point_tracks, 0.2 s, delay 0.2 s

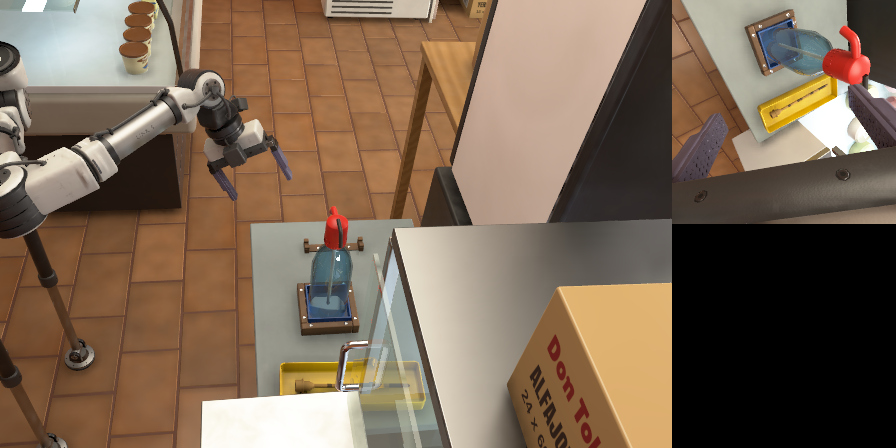R -150 -80 1241, 39 71 59, 92 -32 -22, 110. Camera 1196, 8 -70 -71
0: (229.0, 133.9, 1.170)
1: (229.5, 193.1, 1.255)
2: (288.6, 171.0, 1.227)

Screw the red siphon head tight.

done
